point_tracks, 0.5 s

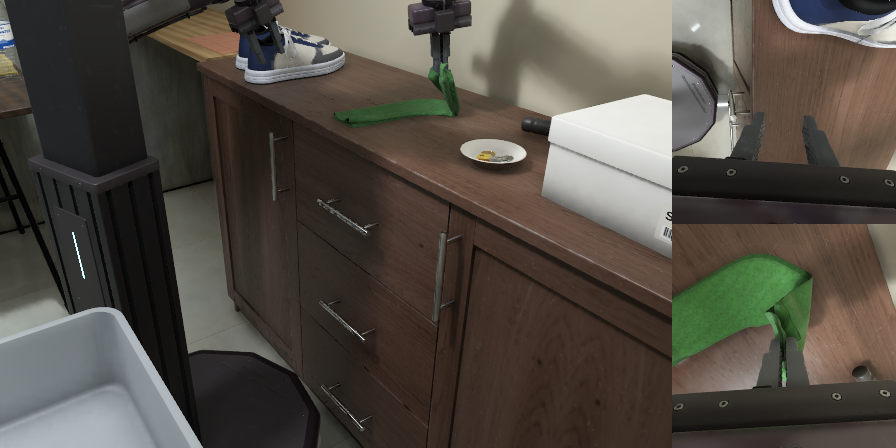R 208 -317 1177, 13 81 57, 98 -19 5, 4. L -146 -378 1312, 28 73 62, 78 -56 30, 40. Base. Camera 1256, 0 -88 -48
0: (438.0, 1.6, 1.108)
1: (433.7, 64.6, 1.176)
2: (445.5, 62.5, 1.177)
10: (249.0, -0.3, 1.237)
11: (280.1, 45.7, 1.321)
12: (258.3, 58.4, 1.303)
base: (0.000, 0.000, 0.000)

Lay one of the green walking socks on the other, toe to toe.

0: (382.8, 21.9, 1.119)
1: (391.8, 81.2, 1.189)
2: (400.6, 76.6, 1.194)
10: (248.9, -0.1, 1.237)
11: (280.0, 45.9, 1.321)
12: (258.2, 58.6, 1.303)
